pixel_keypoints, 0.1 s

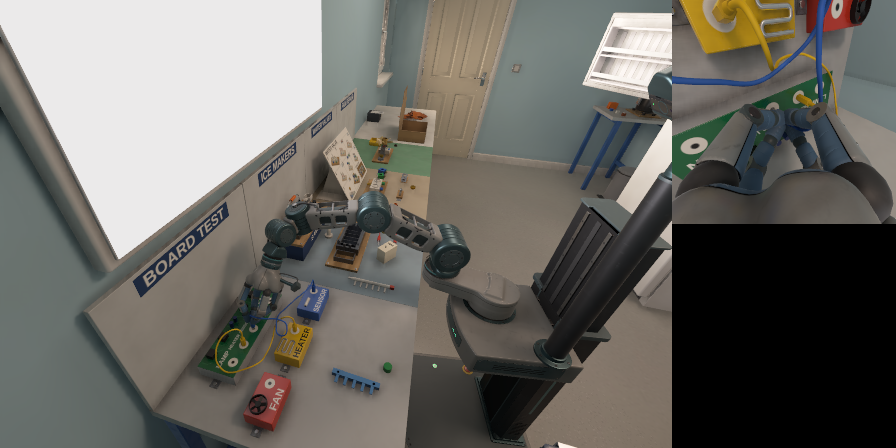R -239 273 897, -31 95 6, -86 -25 -45, 3, tips 0 -7 156, 9 0 156, 0 16 157, -10 0 156. Base. Camera 824, 2 -82 -57

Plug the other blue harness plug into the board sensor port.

R430586508421643506416643510t500533472i455500455m500450453r544500456 B500500500
